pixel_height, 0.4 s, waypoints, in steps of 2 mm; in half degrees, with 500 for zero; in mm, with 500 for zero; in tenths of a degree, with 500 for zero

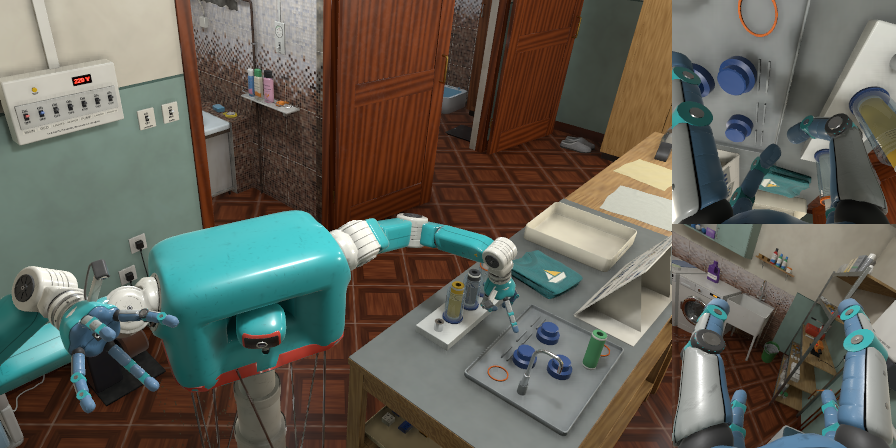R -265 549 538, 79 7 -61, -59 33 -74, 126, tips 0 -73 123, 72 0 123, 0 72 123, -72 0 123. L 491 1020 1226, 20 97 13, -95 23 -21, 14, tips 0 14 112, 96 0 109, 0 -14 111, -94 0 111. Base. Camera 1996, 1 52 85, 100 -2 0

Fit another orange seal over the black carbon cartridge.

R130360723m500500500 L509341464492517518500t500500500i501500499m500500500r498500498 B500500500
